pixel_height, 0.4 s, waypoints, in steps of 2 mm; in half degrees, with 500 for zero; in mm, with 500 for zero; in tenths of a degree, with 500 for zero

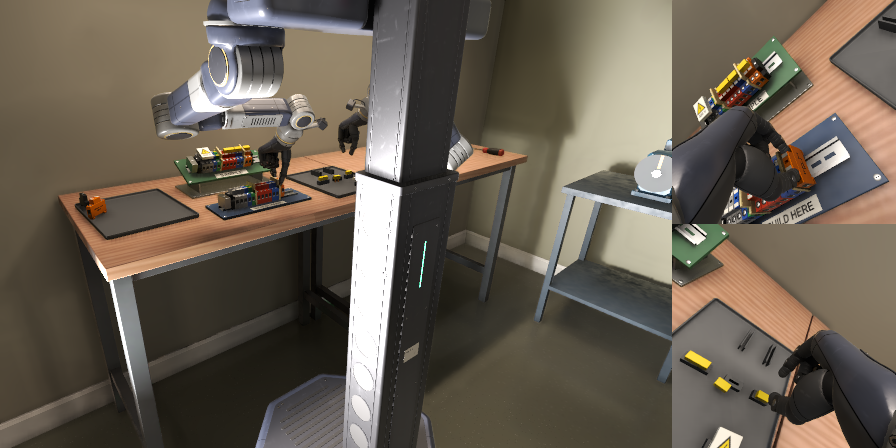R 50 308 1397, -3 100 2, -67 -4 74, 11, tips 15 28 124, 15 65 125, 6 43 74, -10 40 66, -21 39 60. L -163 344 1167, -6 100 0, 64 3 -77, 11, tips 15 -28 124, 15 -63 125, 7 -44 64, -10 -42 57, -22 -42 52. Base. Camera 1235, 1 39 92, 100 -3 0

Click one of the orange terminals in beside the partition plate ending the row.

R346149464500500500499t500500500i500500500m500500500r501500500l500501500 L276180440500500500489t501492498i501507498m500499499r500500499l500500499 B501500500
